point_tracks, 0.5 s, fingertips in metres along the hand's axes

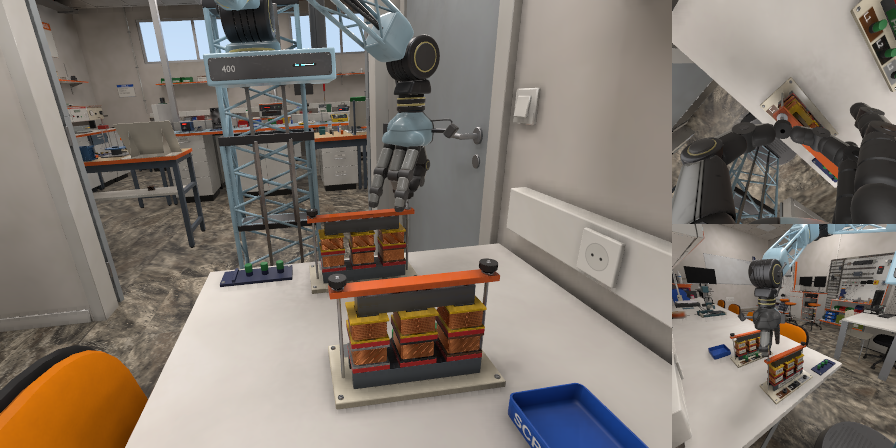R 167 -75 814, 4 94 33, -62 28 -73, 17, tips 0 -22 158, 30 95 176, 0 18 161, -30 99 175. Camera 430, -6 -94 -34
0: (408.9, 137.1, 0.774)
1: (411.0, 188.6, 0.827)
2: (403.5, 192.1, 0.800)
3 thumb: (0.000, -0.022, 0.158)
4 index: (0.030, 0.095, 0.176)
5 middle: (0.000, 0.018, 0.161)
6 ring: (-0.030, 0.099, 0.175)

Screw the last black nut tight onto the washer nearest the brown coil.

0: (408.4, 141.9, 0.778)
1: (409.1, 193.6, 0.826)
2: (404.7, 195.7, 0.810)
3 thumb: (0.000, -0.016, 0.155)
5 middle: (0.000, 0.008, 0.156)
